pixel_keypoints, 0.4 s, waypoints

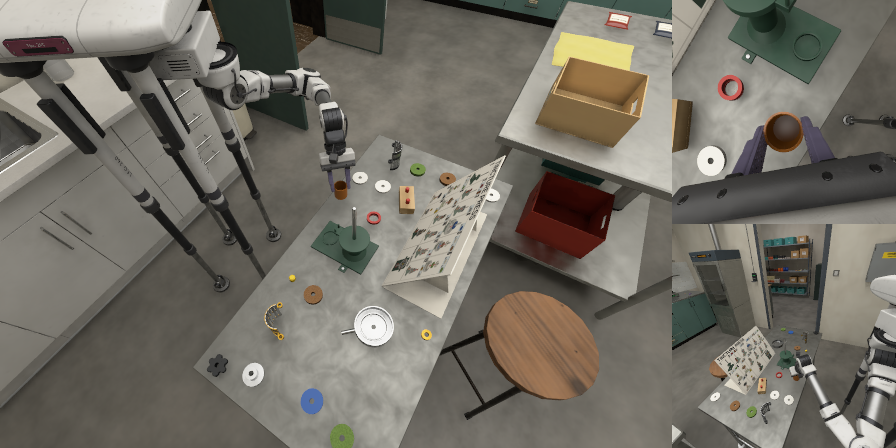R 15 -129 1078, 12 84 53, -98 19 -7, 44. Base. Camera 928, -5 -54 -84

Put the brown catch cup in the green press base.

R482427452497473457482481453
